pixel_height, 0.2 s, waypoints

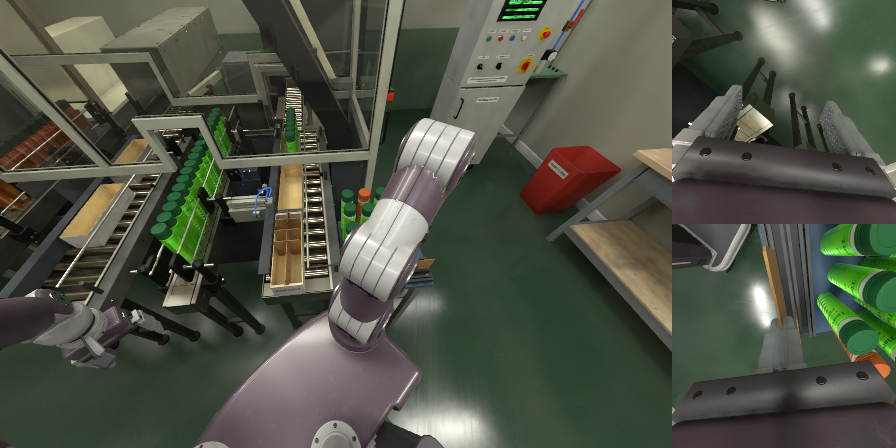R 229 626 407, -4 100 0, -10 0 99, 2. L -484 598 106, 0 100 0, -71 0 -71, 94. Base. Head -45 52. Camera 907, 0 79 62, 100 0 0

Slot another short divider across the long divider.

R387241281500500501498 L133342309500500500500 B500500500
